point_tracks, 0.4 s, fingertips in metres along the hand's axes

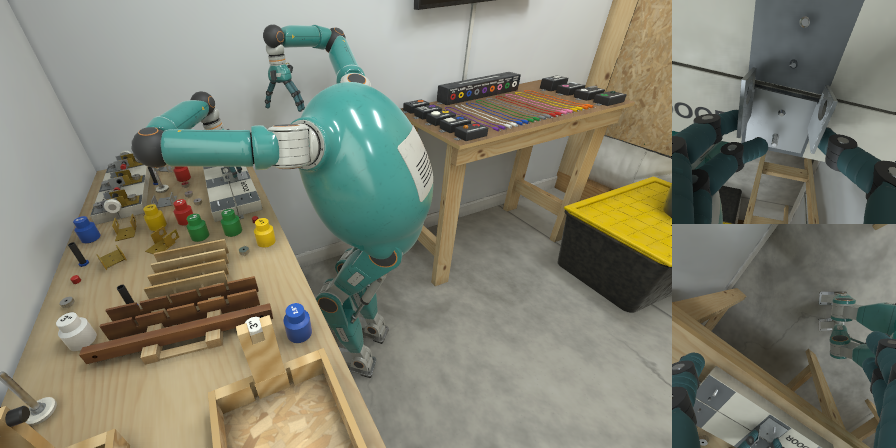R -198 -451 1331, 7 82 57, 91 18 -37, 126, tips 0 -75 146, 12 74 147, -12 74 147. L -356 -192 1219, 24 77 59, -51 -42 75, 44, tips 0 32 145, 12 -39 147, -12 -20 144. Base. Camera 1443, -7 -82 -57
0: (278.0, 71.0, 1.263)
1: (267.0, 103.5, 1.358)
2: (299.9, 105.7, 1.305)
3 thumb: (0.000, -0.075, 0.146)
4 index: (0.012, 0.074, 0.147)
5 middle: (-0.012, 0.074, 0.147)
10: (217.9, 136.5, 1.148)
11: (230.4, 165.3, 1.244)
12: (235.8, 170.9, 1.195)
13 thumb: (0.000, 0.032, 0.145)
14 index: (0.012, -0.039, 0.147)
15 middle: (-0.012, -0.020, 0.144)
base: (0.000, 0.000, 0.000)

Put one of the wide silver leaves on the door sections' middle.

10: (217.9, 136.5, 1.148)
11: (229.8, 164.7, 1.249)
12: (236.4, 171.5, 1.190)
13 thumb: (0.000, 0.042, 0.145)
14 index: (0.012, -0.048, 0.147)
15 middle: (-0.012, -0.034, 0.145)
